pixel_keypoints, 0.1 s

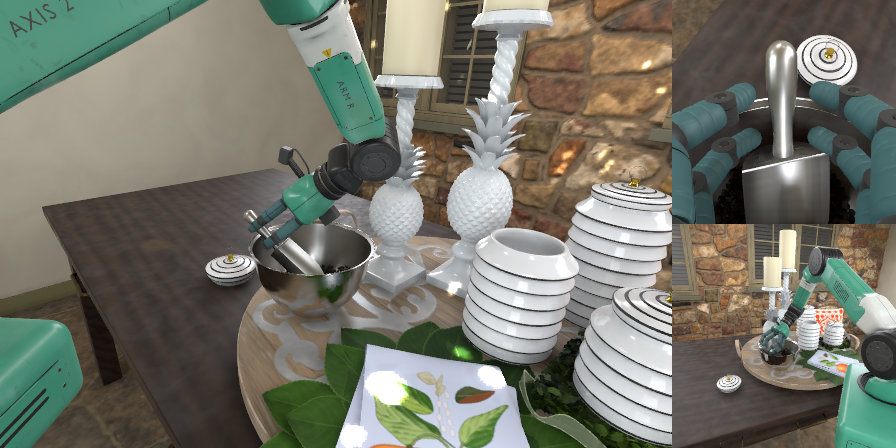R -120 8 677, -70 47 54, 38 -41 83, 36, tips 18 -26 147, 18 25 147, -18 26 147, -18 -26 147. Camera 449, 3 -93 -37

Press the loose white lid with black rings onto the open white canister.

R485424469431490468448470477t500498501i500502500m500502500r500497500
